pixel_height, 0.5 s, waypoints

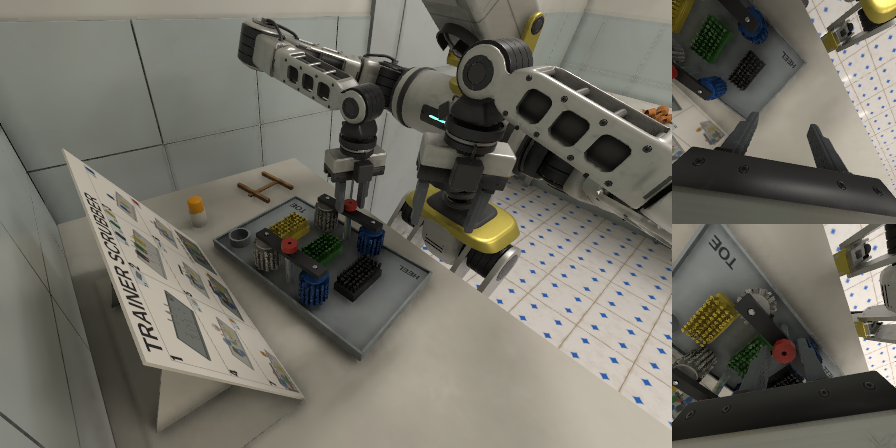R 59 396 580, 0 100 0, 92 0 40, 38. L 180 289 396, 0 100 0, 99 0 -17, 68. Base. Camera 511, 4 61 79, 100 -7 0

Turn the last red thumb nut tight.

R349203114500579500462 L442218222500500500500 B500500500
